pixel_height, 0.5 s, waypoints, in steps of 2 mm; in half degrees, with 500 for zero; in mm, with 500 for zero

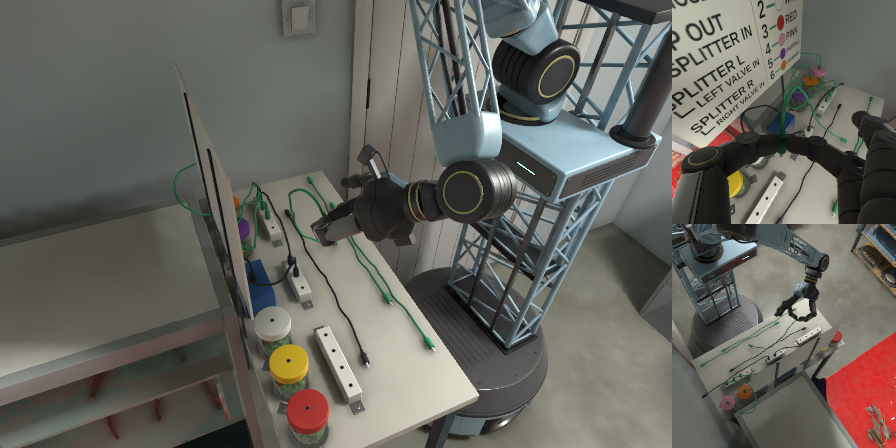R -7 530 599, -72 56 41, 56 10 82, 5, tips 0 -17 159, 30 94 176, 0 12 160, -30 95 176. Camera 1678, 1 67 74, 100 -1 0

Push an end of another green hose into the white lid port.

R286287517530475539495t500516489i500501500m500475482r500501500
